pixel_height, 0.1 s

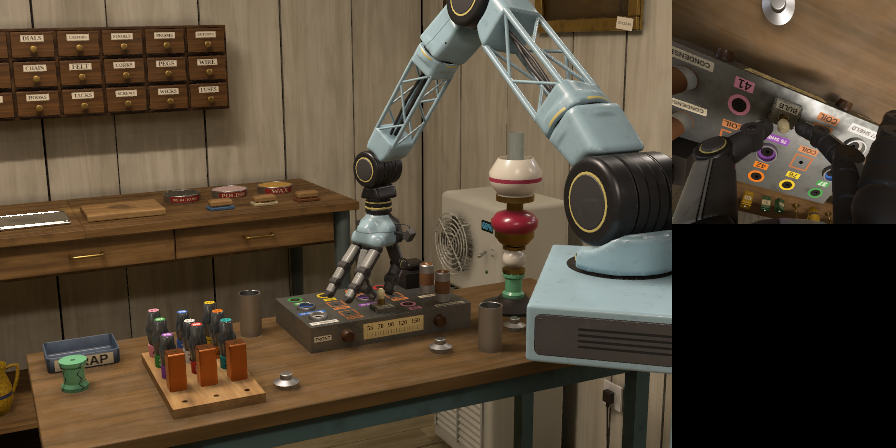R 86 557 1881, 1 100 0, -75 1 -67, 29, tips 0 -27 176, 30 125 157, 0 25 178, -30 125 157. Base. Camera 669, -1 21 98, 100 3 0

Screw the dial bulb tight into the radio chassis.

R380287112499446500501t500500500i500500500m500500500r500500500 B500500500
